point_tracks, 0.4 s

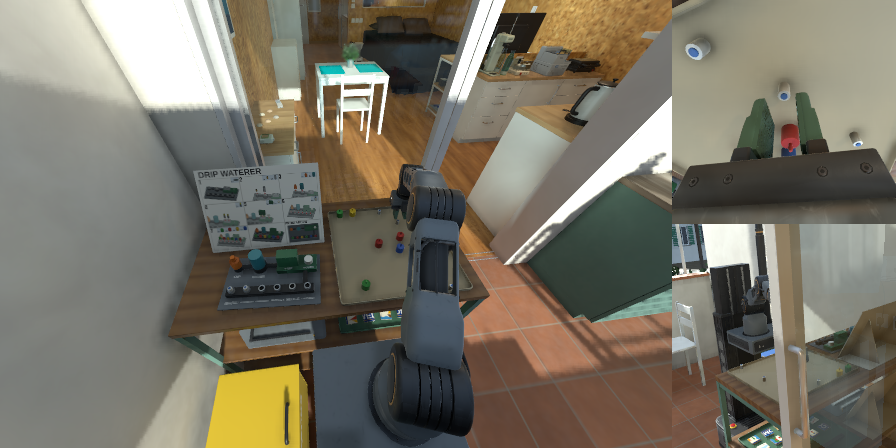R 257 -40 902, 0 68 73, 100 0 0, 26. Base. Head -7 47. Camera 693, 0 -68 -73
0: (405.7, 189.6, 0.814)
1: (393.2, 213.1, 0.902)
2: (404.5, 213.1, 0.902)
base: (0.000, 0.000, 0.000)
head: (-0.123, 0.819)

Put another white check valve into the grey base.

0: (404.2, 194.4, 0.831)
1: (392.1, 217.0, 0.919)
2: (403.2, 217.0, 0.919)
